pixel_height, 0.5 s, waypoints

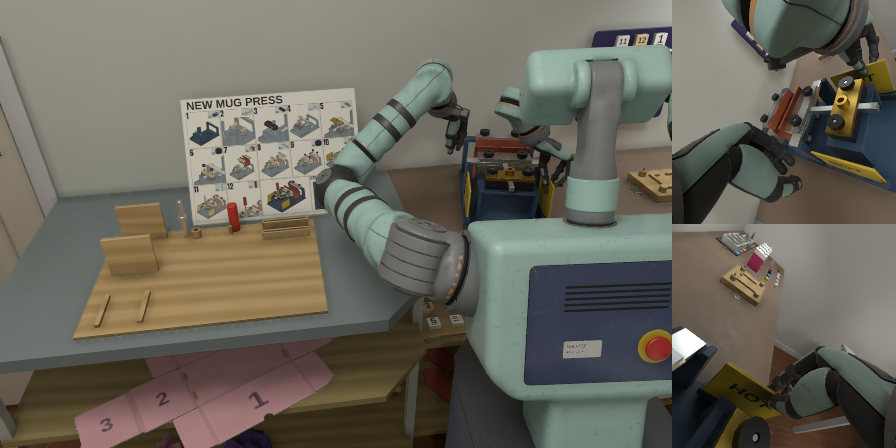R 462 576 1039, 2 100 1, 96 -1 -29, 0, tips 14 32 105, 23 41 105, 3 46 105. L 251 514 1102, -1 100 0, -63 0 -77, 12, tips 12 -27 104, 18 -52 105, 3 -52 105. Base. Camera 688, -2 54 84, 100 3 0

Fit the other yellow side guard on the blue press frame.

R550183108500500500501t504518493i493489495m500494497 L453147174t500500500i500500500m500500500 B500500500
